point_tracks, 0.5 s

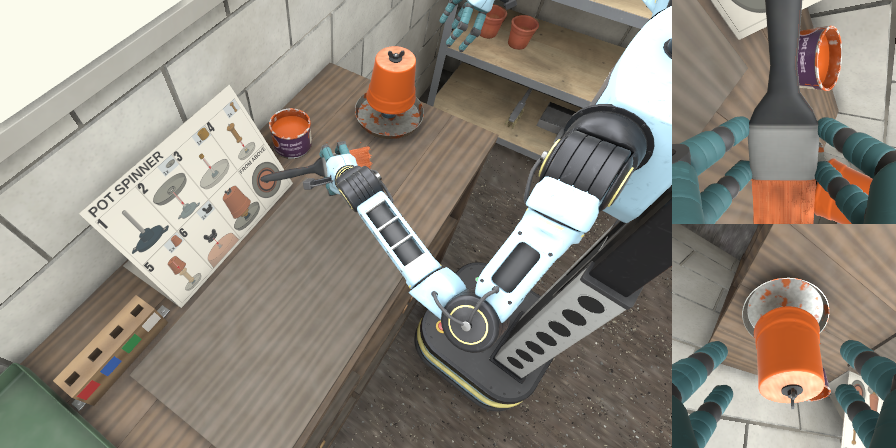R 289 -473 1073, -40 53 75, 3 82 -57, 80, tips 18 -48 131, 19 48 131, -19 48 131, -19 -48 131. L -8 -137 1021, -24 -32 91, -14 -92 -36, 44, tips 19 30 130, 19 -31 131, -19 -30 131, -19 30 130. Base. Camera 935, -1 -53 -85
0: (484.8, -14.8, 0.984)
1: (449.1, 19.5, 1.101)
2: (456.3, 42.7, 1.045)
3: (0.018, -0.048, 0.131)
4: (0.019, 0.048, 0.131)
5: (-0.019, 0.048, 0.131)
6: (-0.019, -0.048, 0.131)
10: (345.3, 176.2, 0.912)
11: (329.8, 151.2, 1.010)
12: (333.7, 177.8, 1.033)
13: (0.019, 0.030, 0.130)
14: (0.019, -0.031, 0.131)
15: (-0.019, -0.030, 0.131)
16: (-0.019, 0.030, 0.130)
base: (0.000, 0.000, 0.000)

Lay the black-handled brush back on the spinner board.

0: (501.9, -13.2, 0.994)
1: (461.1, 19.8, 1.106)
2: (469.7, 42.2, 1.048)
10: (318.8, 205.1, 0.869)
11: (311.0, 197.3, 0.988)
12: (314.9, 218.7, 0.988)
13: (0.019, 0.006, 0.123)
14: (0.019, 0.007, 0.114)
15: (-0.019, 0.006, 0.117)
16: (-0.019, -0.006, 0.116)
